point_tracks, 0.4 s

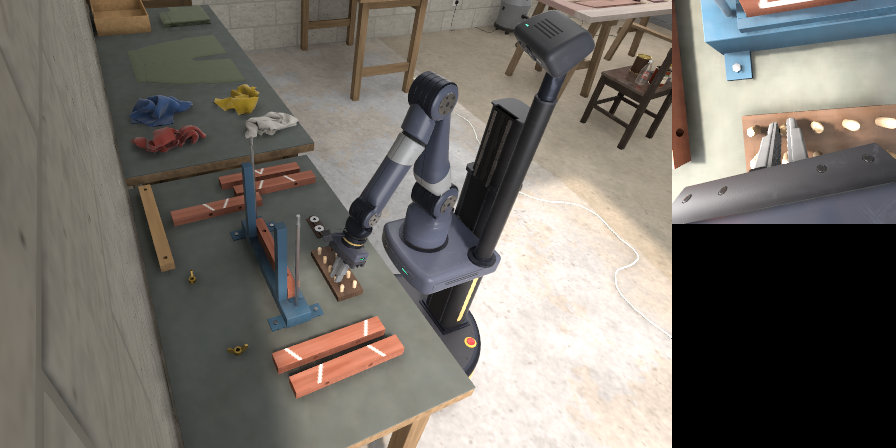R 2 150 1319, -34 82 47, -59 -57 57, 11. Base. Camera 1789, 7 -74 -67
0: (350.6, 241.7, 1.263)
1: (338.9, 278.2, 1.310)
2: (332.6, 271.4, 1.327)
base: (0.000, 0.000, 0.000)

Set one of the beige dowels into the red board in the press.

0: (350.9, 239.2, 1.258)
1: (338.1, 274.7, 1.308)
2: (333.9, 270.3, 1.319)
